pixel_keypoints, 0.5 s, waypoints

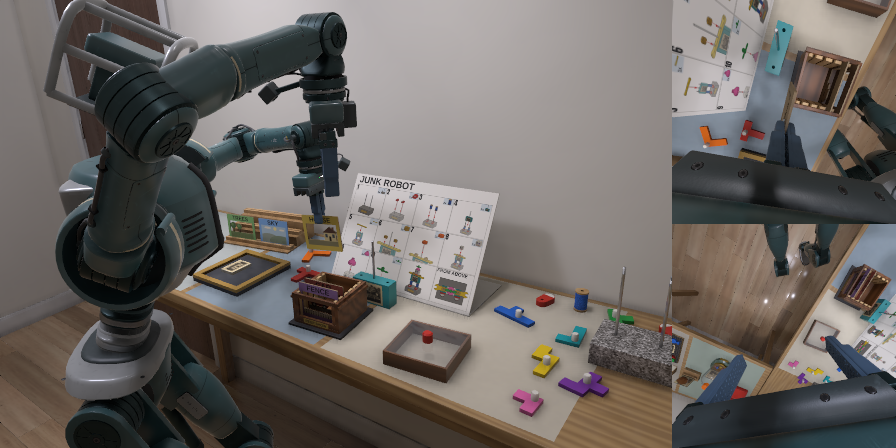R -9 -73 856, 6 94 35, -6 -35 94, 110. L -40 -15 1365, 14 94 30, -54 33 -77, 2. Base. Camera 682, -6 -93 -35

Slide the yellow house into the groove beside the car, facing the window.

R488312500 L478449426485525430487521426 B500500500
